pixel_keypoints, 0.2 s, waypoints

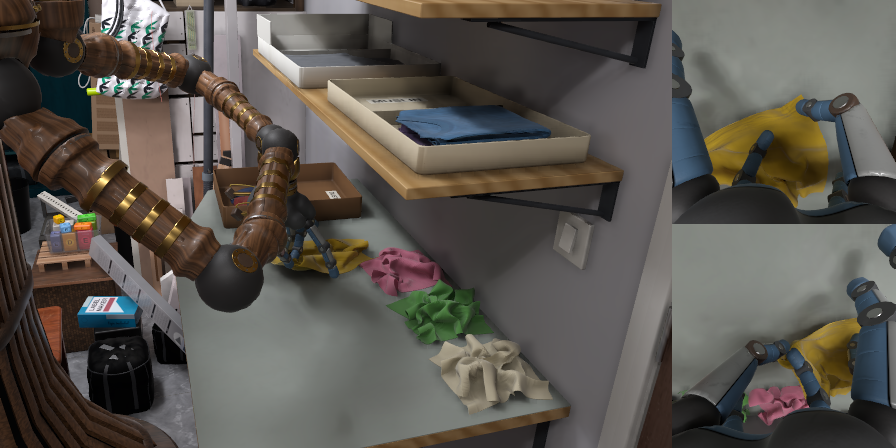R -108 88 1464, 4 89 46, 46 -42 78, 0, tips 0 -1 177, 115 0 177, 2 17 175, -116 0 177. L -162 56 1639, -3 91 41, -71 -30 64, 54, tips 0 37 179, 146 0 157, 0 -37 179, -146 0 157. Camera 1552, 3 -91 -41

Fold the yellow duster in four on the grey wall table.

R450486500t500525481i501500500m498466475r500500500 L437473502428529503448543500t500500500i500500501m500500500r500500500
